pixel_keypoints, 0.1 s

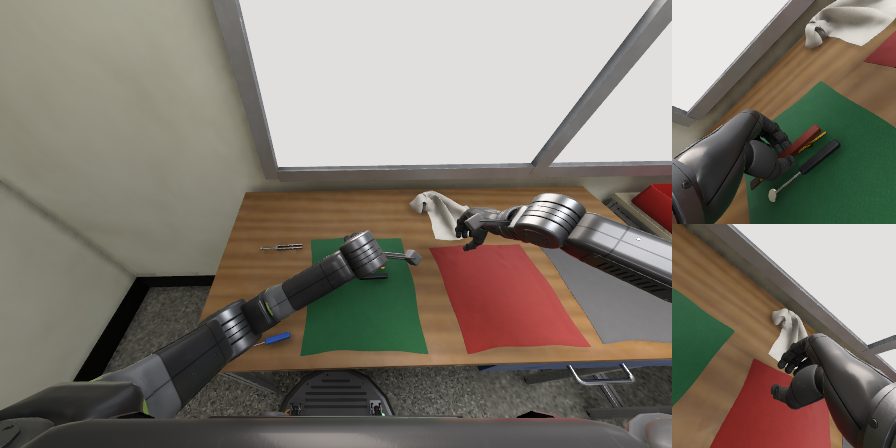R 337 43 587, 0 65 76, 1 -76 65, 26, tips 15 27 125, 21 67 125, 4 67 125, -13 67 122, -27 70 109. L 77 107 633, 0 66 75, -10 75 -65, 9, tips 15 -34 124, 21 -60 126, 4 -58 125, -13 -55 122, -28 -55 109. Base. Head 0 49. Camera 1444, 0 -66 -76

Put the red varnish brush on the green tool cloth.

R650475500t500500500i500500500m500500500r500500500l500500500 L530523519526565521526555512t500486495i500509497m500503499r501502499l500500500 B500500500
